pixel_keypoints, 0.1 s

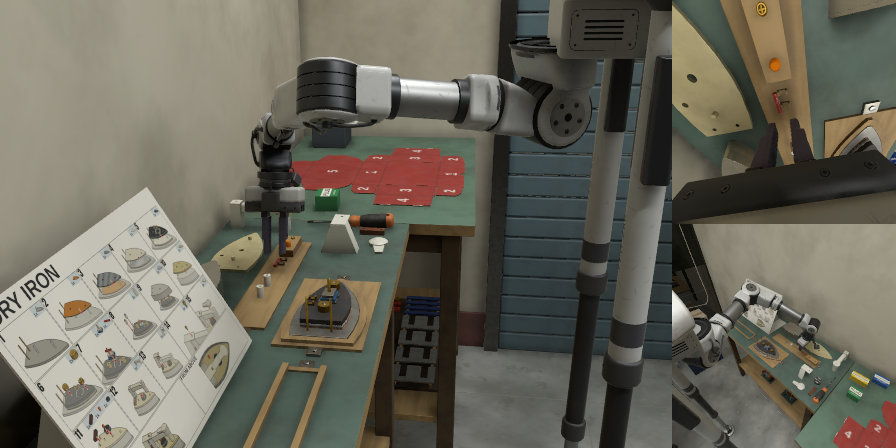R -121 47 1428, -1 99 10, 99 3 -16, 19. Base. Camera 1399, -3 -93 -36

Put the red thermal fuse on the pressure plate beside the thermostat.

R439450504429540504448541504 B500500500
